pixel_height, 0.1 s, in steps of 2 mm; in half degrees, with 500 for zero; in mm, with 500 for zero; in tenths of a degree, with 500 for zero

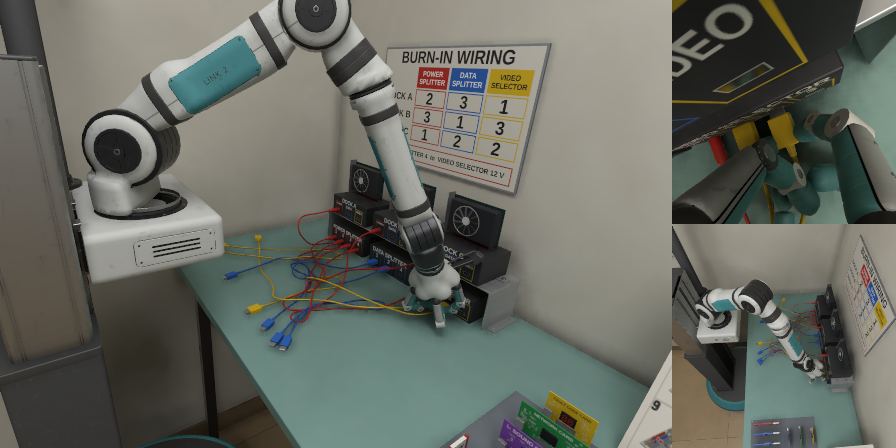R 268 480 755, 38 85 36, -61 52 -59, 39, tips 0 28 100, 16 4 142, 16 22 108, -16 22 108, -15 0 143. Base. Camera 1305, 2 36 93, 100 -6 0

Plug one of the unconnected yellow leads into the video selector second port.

R443303412503501498499t500500500i485495494m500500500r500500500l516498492 B500500500
